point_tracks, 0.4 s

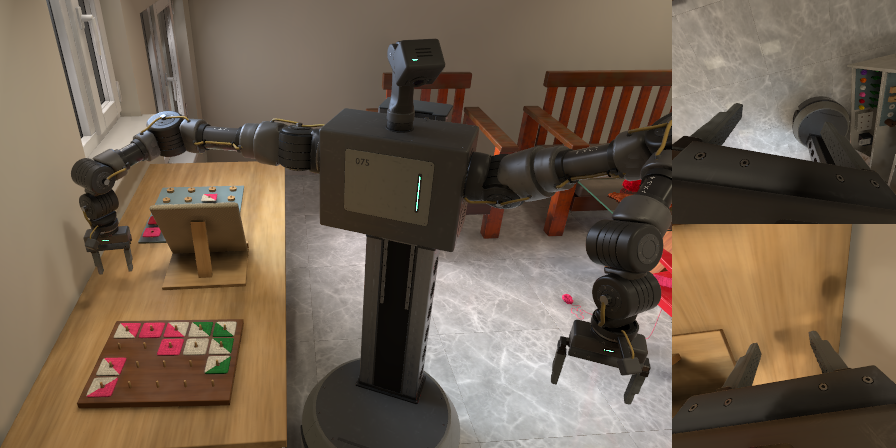R -621 123 1475, -1 86 51, -98 9 -17, 68. L 455 288 932, -1 86 51, -93 -20 31, 110. Base. Camera 947, 1 -86 -51
0: (105.4, 230.3, 1.414)
1: (130.8, 265.1, 1.483)
2: (98.0, 268.4, 1.468)
10: (609.3, 333.9, 0.871)
11: (551.8, 374.2, 0.952)
12: (630.7, 395.3, 0.912)
base: (0.000, 0.000, 0.000)

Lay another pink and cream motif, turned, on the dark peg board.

0: (121.9, 209.0, 1.517)
1: (144.8, 241.4, 1.591)
2: (114.1, 246.3, 1.565)
10: (609.2, 333.9, 0.871)
11: (551.7, 374.2, 0.952)
12: (630.7, 395.4, 0.912)
